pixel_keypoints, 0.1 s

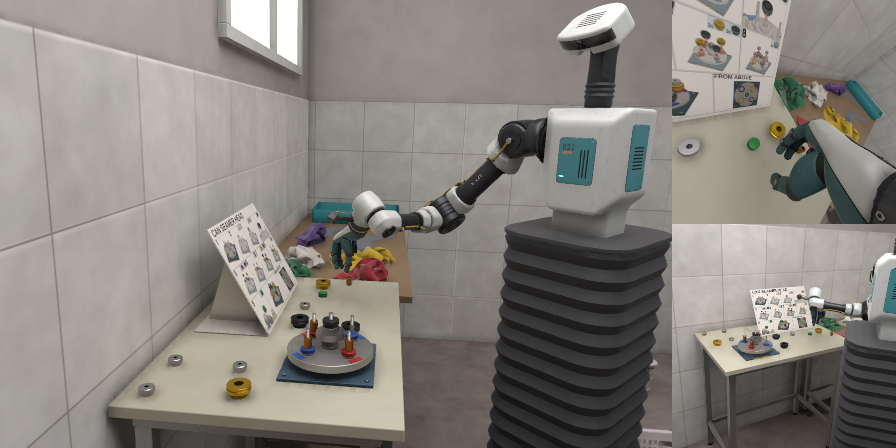R 21 127 1517, -3 98 20, -48 -18 86, 28, tips 15 26 124, 24 68 126, 6 68 125, -10 40 66, -21 39 59. Base. Camera 1379, 2 -98 -20

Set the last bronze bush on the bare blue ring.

R510499538511558539508553536t500500500i500499500m500500501r500500500l500500500
